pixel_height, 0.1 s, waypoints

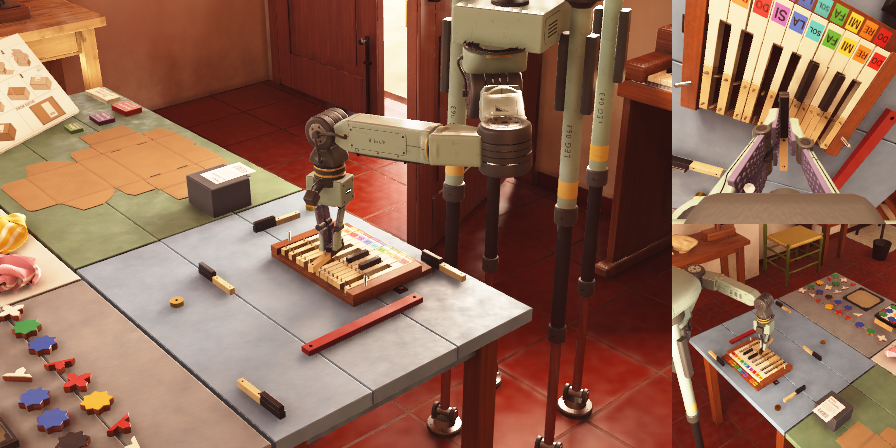R -38 915 1752, 0 100 -1, 86 0 -51, 10. Base. Camera 999, -1 45 89, 100 3 0

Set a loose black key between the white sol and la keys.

R338235084501523499490 B499500500
